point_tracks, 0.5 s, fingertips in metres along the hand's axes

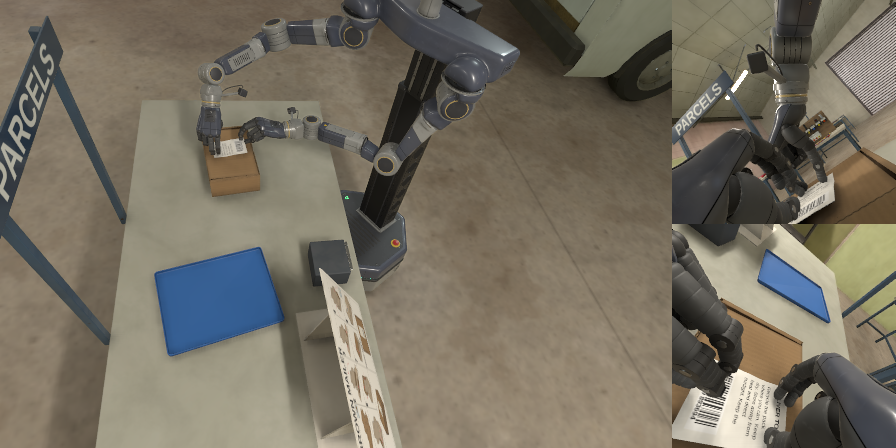R -413 -269 1392, -15 58 80, 4 81 -58, 30, tips 16 25 125, 24 69 126, 7 69 125, -10 40 66, -21 39 59. L -318 -299 1398, -84 47 25, 45 37 81, 14, tips 15 -32 124, 24 -61 126, 6 -61 125, -10 -40 66, -21 -39 60. Base. Camera 1117, 15 -58 -80
0: (212.7, 118.0, 1.296)
1: (216.8, 140.3, 1.406)
2: (215.0, 150.4, 1.378)
3 thumb: (0.016, 0.025, 0.125)
4 index: (0.024, 0.069, 0.126)
5 middle: (0.007, 0.069, 0.125)
6 ring: (-0.010, 0.040, 0.066)
7 little: (-0.021, 0.039, 0.059)
10: (271.5, 118.5, 1.368)
11: (246.9, 139.8, 1.412)
12: (240.6, 134.4, 1.384)
13 thumb: (0.015, -0.032, 0.124)
14 index: (0.024, -0.061, 0.126)
15 middle: (0.006, -0.061, 0.125)
16 ring: (-0.010, -0.040, 0.066)
17 little: (-0.021, -0.039, 0.060)
base: (0.000, 0.000, 0.000)

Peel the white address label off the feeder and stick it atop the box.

0: (213.1, 120.3, 1.305)
1: (217.3, 142.4, 1.415)
2: (215.5, 152.3, 1.387)
3 thumb: (0.014, 0.027, 0.124)
4 index: (0.024, 0.069, 0.125)
5 middle: (0.007, 0.071, 0.126)
6 ring: (-0.010, 0.040, 0.067)
10: (270.8, 118.9, 1.368)
11: (246.2, 140.1, 1.412)
12: (240.0, 134.8, 1.384)
13 thumb: (0.014, -0.032, 0.124)
14 index: (0.024, -0.061, 0.125)
16 ring: (-0.010, -0.040, 0.065)
